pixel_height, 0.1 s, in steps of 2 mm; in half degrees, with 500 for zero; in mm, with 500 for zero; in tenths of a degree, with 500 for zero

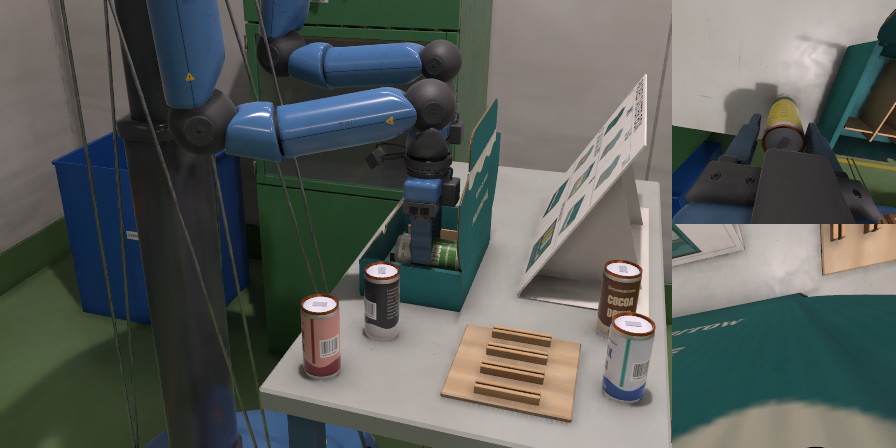R 127 515 1024, 1 100 0, -35 0 -94, 49. L 177 516 1310, 0 100 1, -35 1 -94, 64. Base. Camera 1447, -1 42 91, 100 2 0

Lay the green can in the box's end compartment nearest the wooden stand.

R425246466500500500515 L435179465500500500482 B500500500
